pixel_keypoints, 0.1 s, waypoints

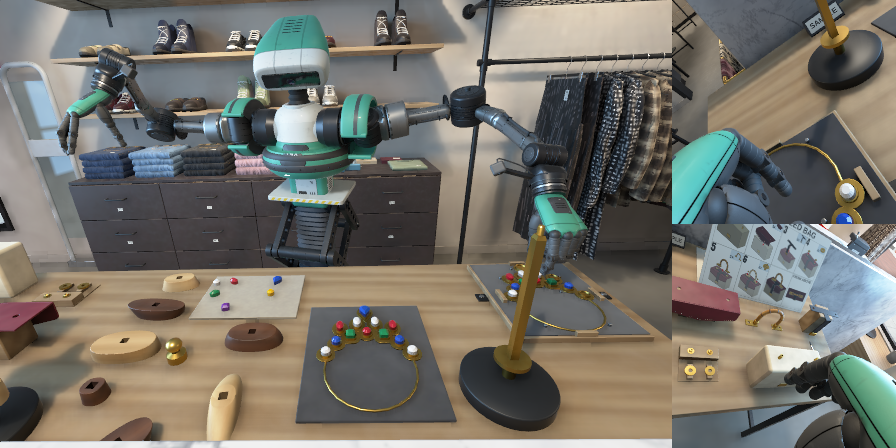R -609 -199 831, 3 92 38, -61 32 -72, 96, tips 15 -12 123, 21 106 124, 4 106 125, -13 107 122, -28 104 102. L 408 79 654, -5 92 39, -2 -40 92, 12, tips 15 -27 124, 16 -66 125, 6 -44 75, -10 -40 66, -22 -39 60. Base. Camera 421, -3 -92 -38

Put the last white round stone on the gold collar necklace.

R247307500 L667512439639586451643599459t500500500i500500500m500500500r500500500l501499500 B500500500
